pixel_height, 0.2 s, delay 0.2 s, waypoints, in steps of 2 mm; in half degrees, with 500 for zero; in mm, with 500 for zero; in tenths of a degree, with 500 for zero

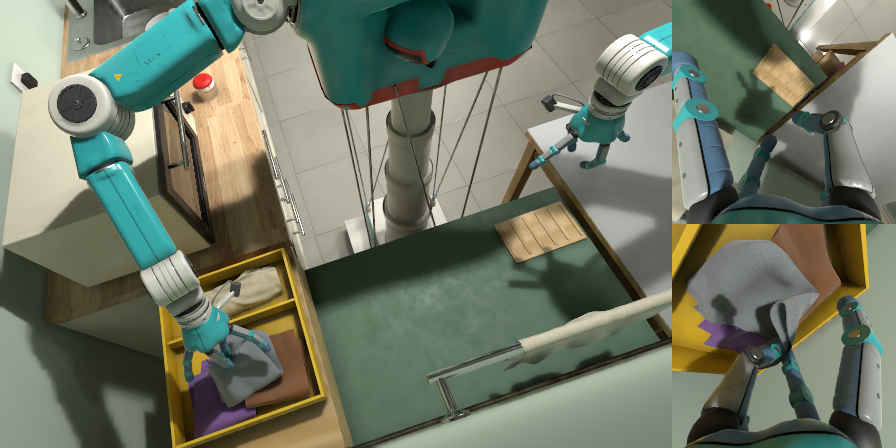R -305 747 119, 16 87 -46, 28 -49 -82, 0, tips 0 -8 125, 75 0 122, 0 3 127, -75 0 122. L 389 702 491, 2 100 -4, -26 4 96, 28, tips 0 21 123, 96 0 109, 0 -21 123, -93 0 112. Base. Camera 1773, -12 88 46, 99 14 0

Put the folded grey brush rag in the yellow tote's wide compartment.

R229349506501500500501t500522485i501500500m500466477r500500499 L578154535499499500499t500499500i499500500m500500500r497500496 B500500500
